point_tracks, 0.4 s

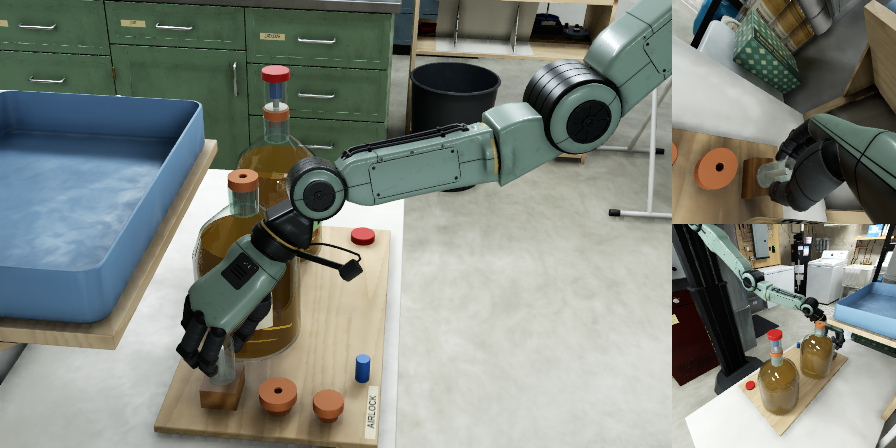R -154 172 1039, -26 70 67, -67 37 -64, 31, tips 20 32 149, 31 82 150, 8 81 150, -14 49 79. Base. Camera 780, 2 -85 -52
0: (236.3, 294.1, 0.959)
1: (235.0, 341.6, 1.055)
2: (206.3, 359.4, 1.023)
3: (0.020, 0.032, 0.149)
4: (0.031, 0.082, 0.150)
5: (0.008, 0.081, 0.150)
6: (-0.014, 0.049, 0.079)
base: (0.000, 0.000, 0.000)

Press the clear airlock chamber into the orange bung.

0: (236.3, 277.5, 0.946)
1: (229.9, 330.2, 1.037)
2: (211.2, 341.5, 1.016)
3: (0.024, 0.073, 0.132)
4: (0.028, 0.060, 0.143)
5: (0.007, 0.061, 0.141)
6: (-0.014, 0.049, 0.073)
